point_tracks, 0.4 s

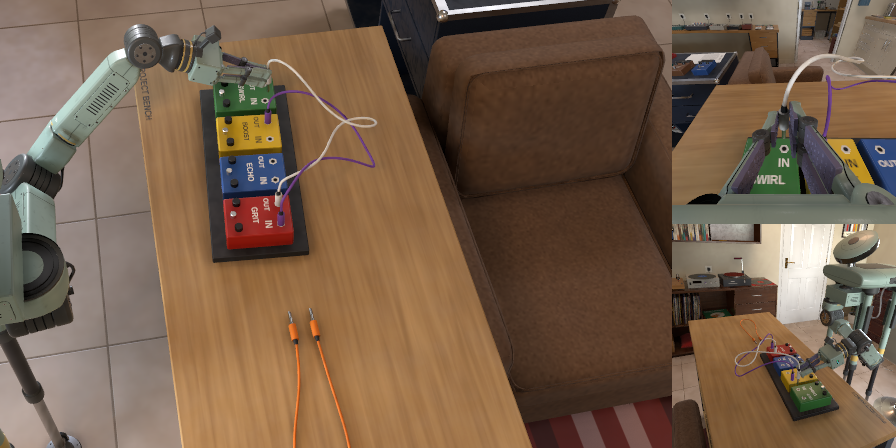R -158 -312 1931, 89 14 43, 14 81 -57, 13. Base. Camera 1540, 6 -58 -81
0: (203.0, 59.3, 1.879)
1: (257.6, 66.3, 1.940)
2: (259.2, 77.7, 1.921)
base: (0.000, 0.000, 0.000)

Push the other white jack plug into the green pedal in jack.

0: (200.6, 62.7, 1.887)
1: (255.6, 71.7, 1.943)
2: (256.5, 78.7, 1.932)
